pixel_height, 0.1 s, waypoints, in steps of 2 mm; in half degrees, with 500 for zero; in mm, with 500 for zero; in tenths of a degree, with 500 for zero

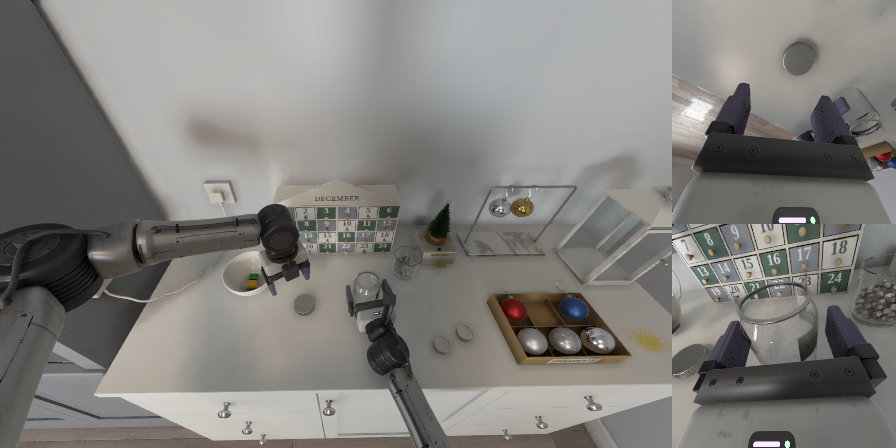R 86 615 395, -19 0 98, 98 0 19, 94. L -116 521 364, 0 100 0, 86 0 51, 76. Base. Camera 1524, 0 68 73, 100 0 0

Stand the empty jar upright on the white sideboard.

R371296460500500500500 L288278501500499500500 B500500500
